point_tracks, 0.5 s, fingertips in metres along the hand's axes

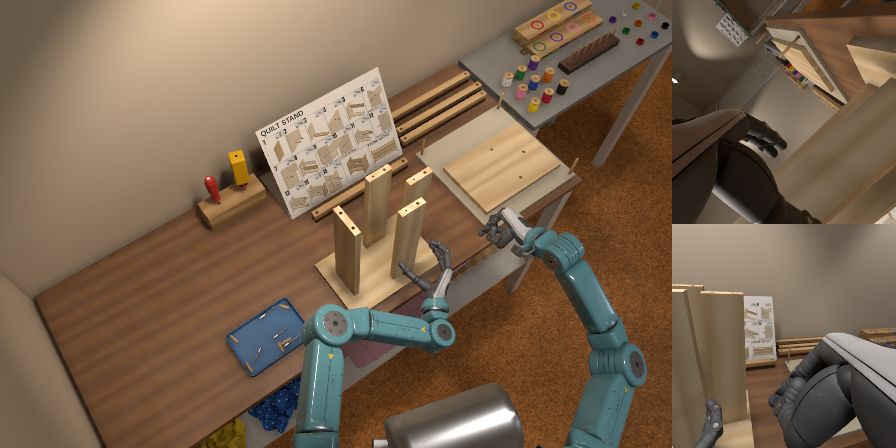R 357 23 1483, -59 31 74, 2 -92 40, 0, tips 21 44 80, 17 47 124, 6 43 75. L 209 81 1549, -57 -71 41, -82 49 -29, 84, tips 15 3 124, 21 -96 126, 4 -96 125. Base. Camera 2397, -2 -51 -86
0: (522.7, 216.5, 1.394)
1: (482.5, 236.1, 1.479)
2: (481.8, 228.5, 1.487)
3 thumb: (0.021, 0.044, 0.080)
4 index: (0.017, 0.047, 0.124)
5 middle: (0.006, 0.043, 0.075)
10: (448.0, 290.6, 1.500)
11: (401.2, 265.4, 1.534)
12: (433.2, 244.6, 1.564)
13 thumb: (0.015, 0.003, 0.124)
14 index: (0.021, -0.096, 0.126)
15 middle: (0.004, -0.096, 0.125)
base: (0.000, 0.000, 0.000)

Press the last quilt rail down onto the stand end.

0: (545.5, 182.0, 1.280)
1: (504.5, 205.7, 1.373)
2: (503.4, 197.5, 1.380)
3 thumb: (0.022, 0.045, 0.081)
4 index: (0.017, 0.048, 0.125)
10: (447.9, 290.6, 1.500)
11: (401.2, 265.3, 1.534)
12: (433.1, 244.6, 1.564)
13 thumb: (0.015, 0.002, 0.124)
14 index: (0.021, -0.095, 0.125)
